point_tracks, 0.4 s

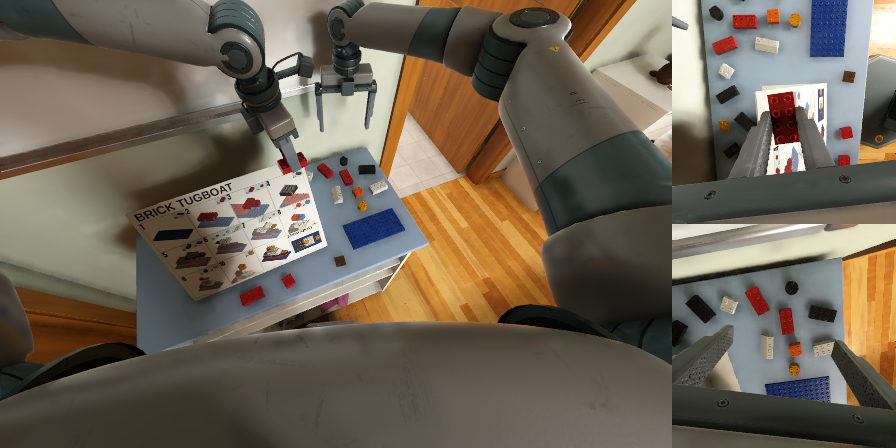R 26 -304 739, 0 49 87, 100 -7 4, 128. L -105 -149 563, 11 38 92, 51 77 -38, 30. Base. Head -5 61. Camera 724, 0 -49 -87
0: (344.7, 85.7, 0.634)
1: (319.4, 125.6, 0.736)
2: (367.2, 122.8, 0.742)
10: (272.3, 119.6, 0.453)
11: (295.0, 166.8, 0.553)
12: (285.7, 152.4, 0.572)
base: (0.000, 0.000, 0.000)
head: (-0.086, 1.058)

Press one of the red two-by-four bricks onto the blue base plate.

0: (344.8, 85.8, 0.635)
1: (319.4, 125.6, 0.736)
2: (367.3, 122.9, 0.742)
10: (328.6, 157.1, 0.516)
11: (338.5, 189.6, 0.620)
12: (335.1, 184.0, 0.629)
